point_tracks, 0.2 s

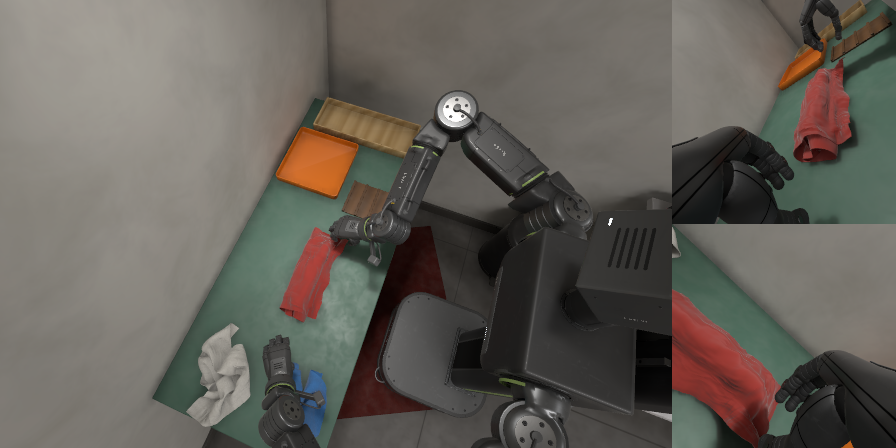R 22 48 943, -7 36 93, -93 -37 7, 31, tips 13 18 104, 17 61 105, 3 61 105, -10 61 103, -23 64 92. L -123 322 838, -5 21 98, 23 95 -19, 27, tips 13 -19 104, 18 -59 105, 4 -59 105, -10 -59 102, -23 -61 92. Base. Camera 1783, -1 -39 -92
0: (347.1, 224.5, 0.832)
1: (351.1, 243.1, 0.941)
2: (334.4, 236.5, 0.945)
3: (0.013, 0.018, 0.104)
4: (0.017, 0.061, 0.105)
5: (0.003, 0.061, 0.105)
6: (-0.010, 0.061, 0.103)
7: (-0.023, 0.064, 0.092)
10: (280.4, 360.7, 0.720)
11: (287.8, 361.0, 0.833)
12: (284.0, 341.7, 0.842)
13: (0.013, -0.019, 0.104)
14: (0.018, -0.059, 0.105)
15: (0.004, -0.059, 0.105)
16: (-0.010, -0.059, 0.102)
17: (-0.023, -0.061, 0.092)
base: (0.000, 0.000, 0.000)

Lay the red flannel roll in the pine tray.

0: (339.4, 229.0, 0.826)
1: (349.8, 249.2, 0.934)
2: (323.6, 238.9, 0.941)
3: (0.013, 0.002, 0.104)
4: (0.017, 0.077, 0.105)
5: (0.003, 0.077, 0.105)
6: (-0.010, 0.074, 0.103)
7: (-0.023, 0.079, 0.091)
10: (280.4, 360.8, 0.720)
11: (287.8, 360.9, 0.833)
12: (284.0, 341.7, 0.842)
14: (0.017, -0.059, 0.105)
15: (0.003, -0.059, 0.105)
